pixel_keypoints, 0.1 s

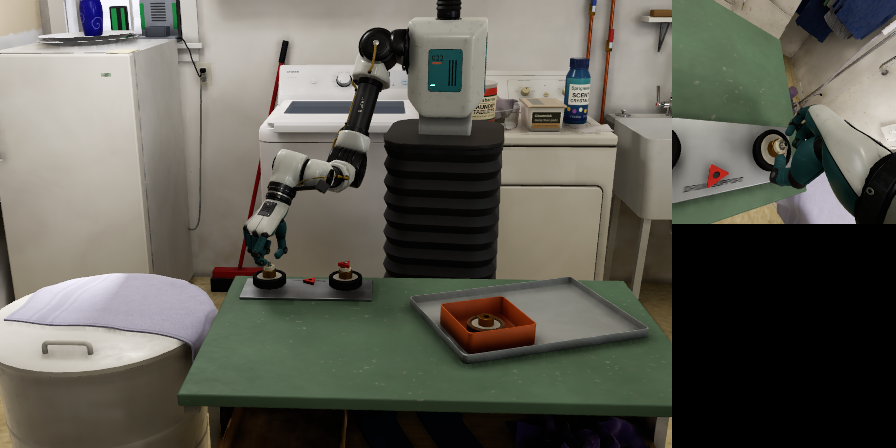R -146 87 1704, 1 95 31, -54 27 -80, 20, tips 17 22 106, 17 71 107, 6 43 74, -10 40 66, -21 39 60. Base. Camera 1494, -1 -95 -31

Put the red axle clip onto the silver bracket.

R447471503453544502444551505t500500500i500500500m500501499r500500500l500500500 B500500500
